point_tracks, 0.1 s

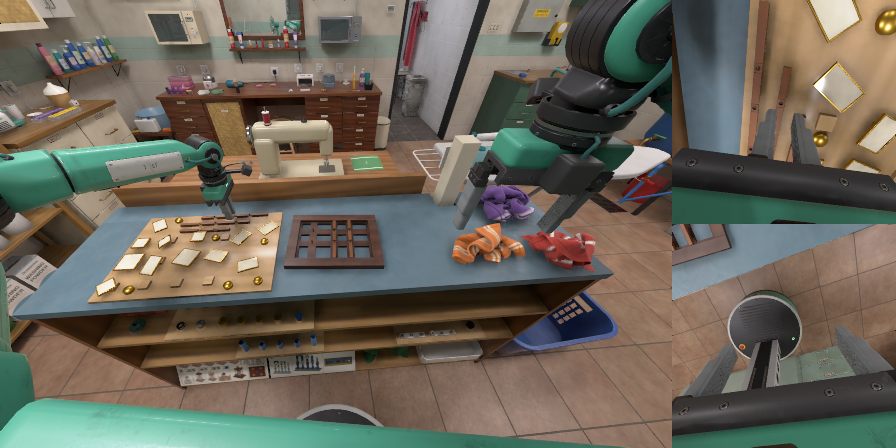R 239 -4 317, 0 73 69, 100 4 -5, 110. L -340 -34 720, 1 73 69, 8 68 -72, 17. Base. Camera 530, 0 -72 -69
0: (562.8, 135.8, 0.235)
1: (456.6, 218.0, 0.320)
2: (551.4, 222.0, 0.314)
10: (215.2, 180.4, 0.637)
11: (227.6, 216.3, 0.706)
12: (230.6, 208.8, 0.733)
base: (0.000, 0.000, 0.000)

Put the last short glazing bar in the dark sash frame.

0: (562.9, 135.8, 0.234)
1: (456.5, 218.0, 0.320)
2: (551.4, 222.0, 0.314)
10: (198.1, 181.7, 0.626)
11: (212.4, 218.0, 0.695)
12: (216.1, 210.2, 0.722)
